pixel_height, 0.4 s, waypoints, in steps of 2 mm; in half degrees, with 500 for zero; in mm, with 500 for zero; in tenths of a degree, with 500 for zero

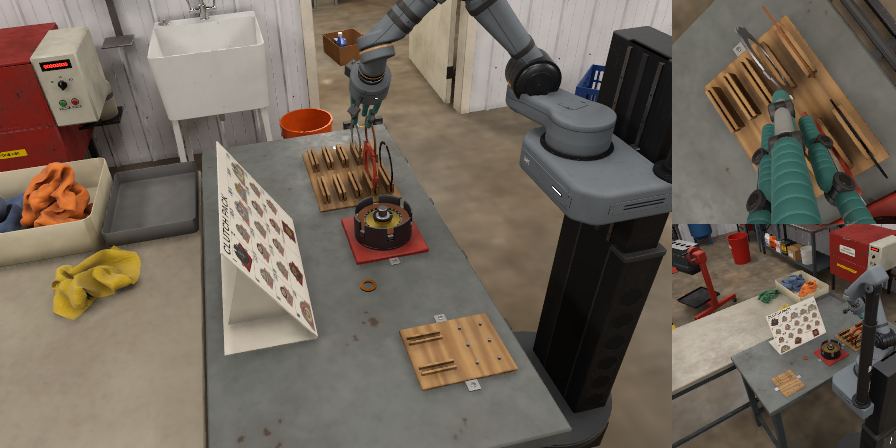R 32 686 1382, -11 85 52, 96 -4 26, 28. Base. Camera 1753, -4 60 80, 100 6 0

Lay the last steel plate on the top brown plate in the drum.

R359118522495507504500 B500500500
